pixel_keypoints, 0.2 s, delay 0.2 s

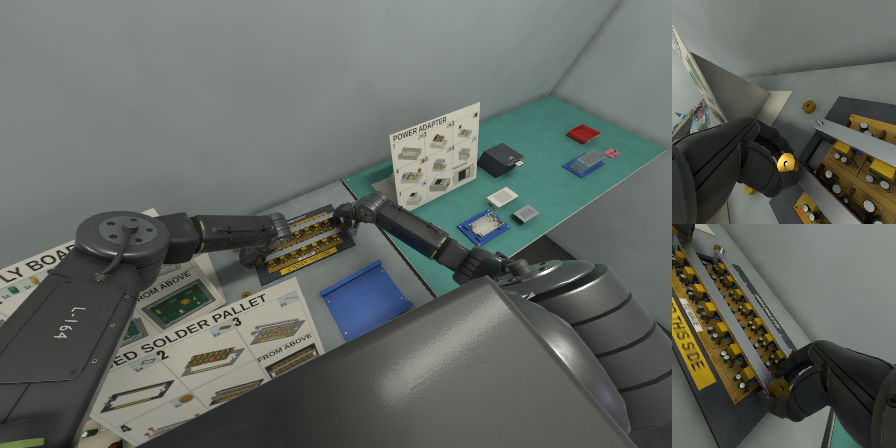R 23 6 785, 0 56 83, -73 -56 38, 22, tips 13 21 104, 20 56 105, 6 56 105, -8 33 55, -18 32 50. L -249 115 712, 0 56 83, 99 -10 7, 18, tips 12 -24 104, 20 -54 105, 4 -54 104, -8 -36 47, -18 -35 43. Base. Camera 1499, 0 -56 -83

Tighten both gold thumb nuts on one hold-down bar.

R506469500508504504503498496t502522492i498488497m499488495r500500497l501500498 L409524500425551499417553501t504472487i498514495m501511495r500501501l500500500
